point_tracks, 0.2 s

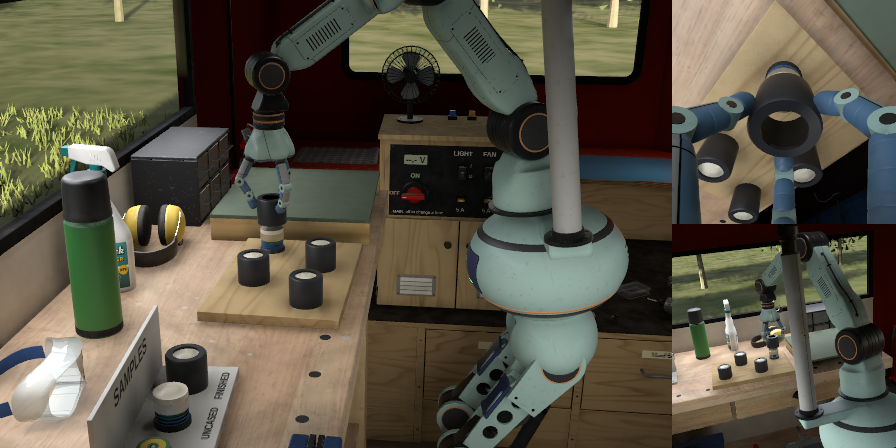R -127 -44 1600, 0 94 34, 100 -3 6, 52, tips 0 -34 146, 30 17 146, -29 17 146. Base. Camera 609, 0 -94 -33
0: (268.4, 140.7, 1.560)
1: (251.9, 200.8, 1.598)
2: (288.6, 199.9, 1.603)
3: (0.000, -0.034, 0.146)
4: (0.030, 0.017, 0.146)
5: (-0.029, 0.017, 0.146)
base: (0.000, 0.000, 0.000)

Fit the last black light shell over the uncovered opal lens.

0: (268.2, 145.5, 1.563)
1: (255.5, 205.4, 1.601)
2: (284.6, 204.7, 1.605)
3: (0.000, -0.023, 0.143)
4: (0.016, 0.008, 0.141)
5: (-0.014, 0.008, 0.141)
